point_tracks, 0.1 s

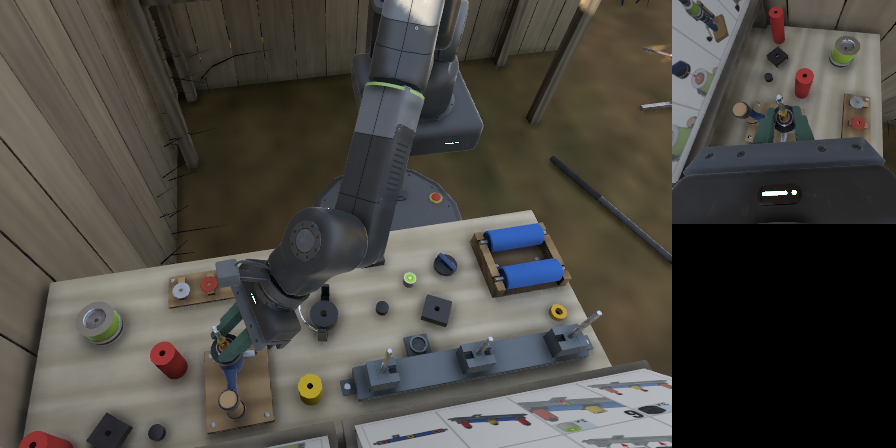R -154 165 643, -63 65 43, -43 -75 50, 25. Camera 750, 1 -55 -83
0: (273.5, 291.4, 0.592)
1: (229.2, 356.2, 0.632)
2: (219.2, 328.0, 0.654)

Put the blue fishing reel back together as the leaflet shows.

0: (273.9, 292.8, 0.595)
1: (228.9, 354.5, 0.637)
2: (220.7, 331.6, 0.656)
